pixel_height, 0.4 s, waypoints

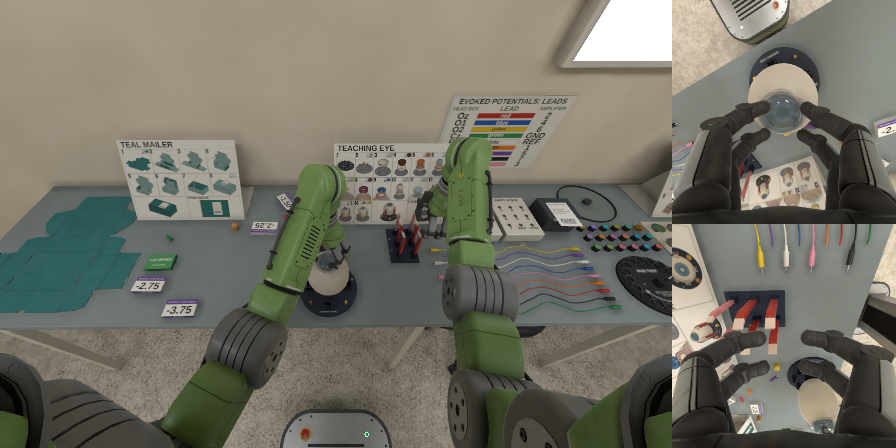R 262 601 489, -12 99 0, 1 0 -100, 33, tips 19 -25 131, 18 25 131, -18 24 131, -18 -24 131. L -25 599 389, 1 100 -1, -89 1 46, 32, tips 18 25 147, 18 -23 147, -18 -24 147, -18 24 146. Base. Head 0 50. Camera 794, 0 77 64, 100 0 0

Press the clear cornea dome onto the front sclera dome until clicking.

R424226193500500500501t500500500i500500500m500500500r500500500 L326255194500500501507t500499500i500496501m500499500r500500500 B500500500 E499500
